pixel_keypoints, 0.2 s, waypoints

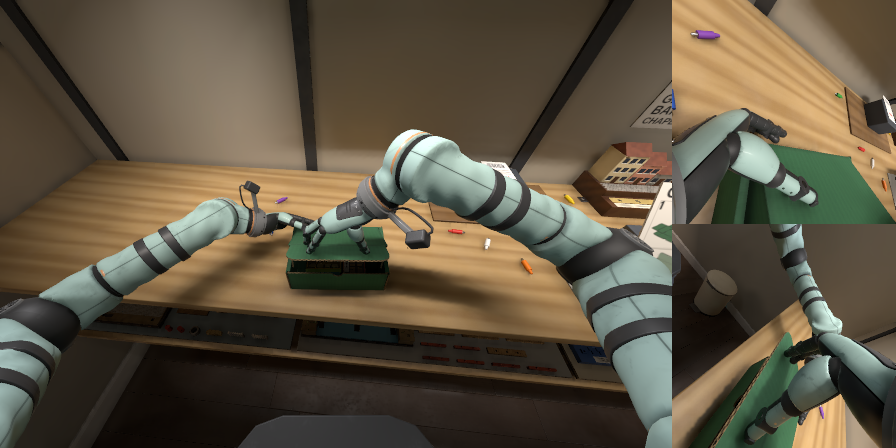R 3 44 428, -3 63 78, -100 -4 0, 81, tips 13 -11 103, 18 89 104, 4 89 105. L -58 7 576, 97 24 0, -3 12 -99, 71, tips 13 1 106, 17 -82 106, 3 -83 105. Base. Head 0 39. Camera 1362, 0 -68 -73

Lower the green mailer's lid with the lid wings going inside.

R503485516526551513475548511t501501500i500500500m500500500 L427487499472512497477498506t500502499i500498499m500502500 B500500500
